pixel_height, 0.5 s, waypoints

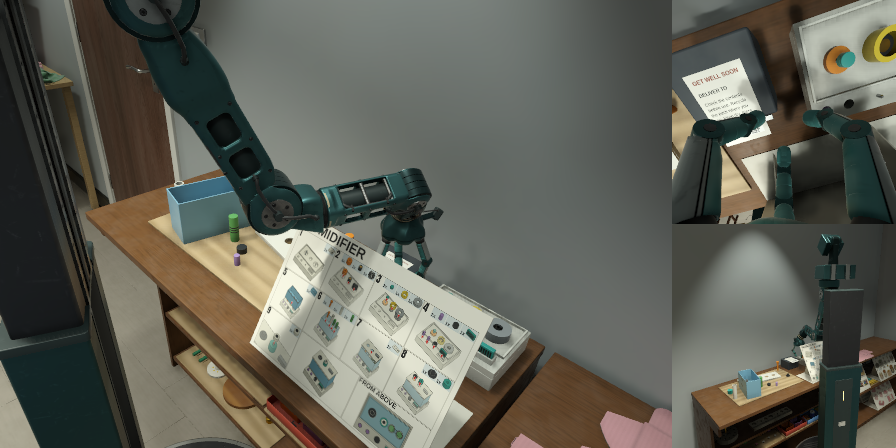R 172 635 847, 6 100 -4, -2 -4 -100, 51, tips 0 -34 153, 30 17 153, -29 17 152. Base. Camera 752, 3 52 85, 100 -5 0

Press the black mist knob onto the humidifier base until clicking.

R341248105499432505501t500500500i500500500m500500500
